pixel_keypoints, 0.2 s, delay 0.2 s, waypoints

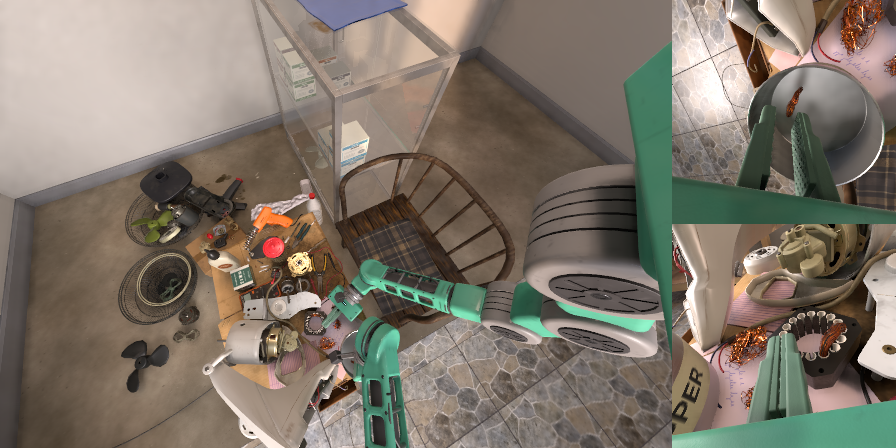R -45 346 752, -68 73 -1, -70 -65 29, 0. L 63 414 661, -11 67 73, 14 -72 68, 18. Base. Camera 859, 0 -42 -91

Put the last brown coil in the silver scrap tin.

R511615506491658506485648510 L511682473504669498503691511 B500500500
